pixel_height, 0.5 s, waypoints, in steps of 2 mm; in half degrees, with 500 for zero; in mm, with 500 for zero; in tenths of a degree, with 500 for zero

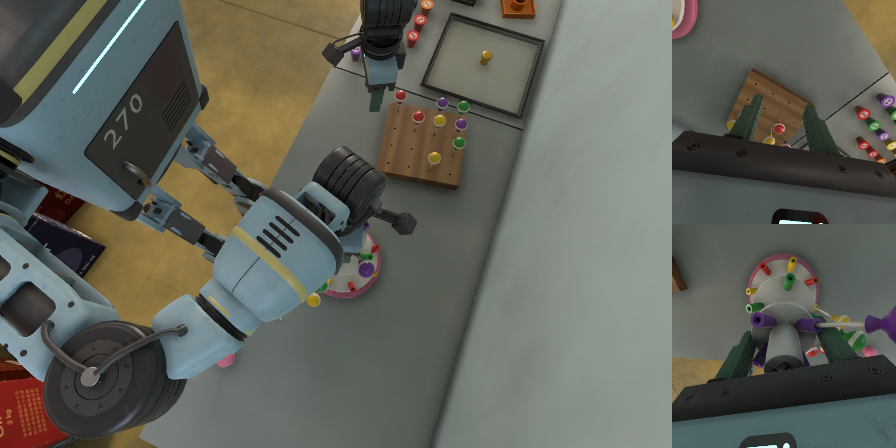R 12 606 180, 0 100 -1, -7 -1 -100, 73. L 68 596 473, 0 100 0, -11 0 99, 50. Base. Camera 1609, -1 95 32, 100 1 0

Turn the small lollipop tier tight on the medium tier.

R345233502501446500490 L372093506500500500500 B500500500
